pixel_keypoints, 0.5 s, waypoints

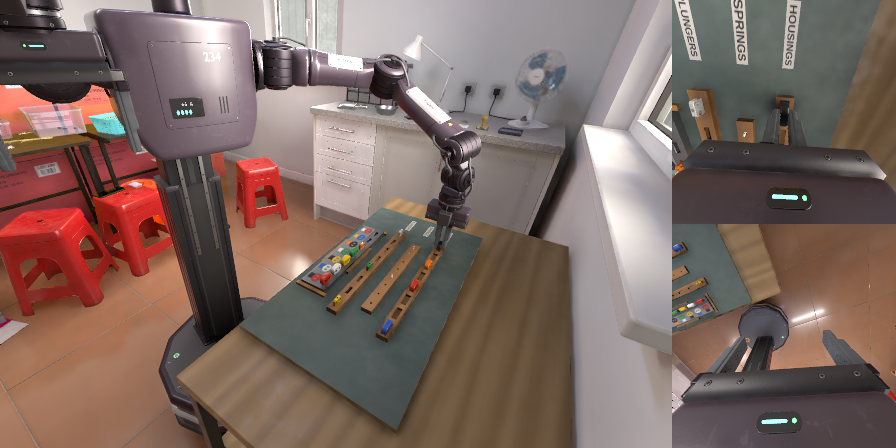R -309 -88 358, -4 86 51, -75 31 -58, 110. L 310 53 894, -3 86 50, 83 30 -47, 11. Base. Camera 536, 3 -86 -50

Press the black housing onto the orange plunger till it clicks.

R192209500302375500164403500 L600456479595514483588511478 B500500500
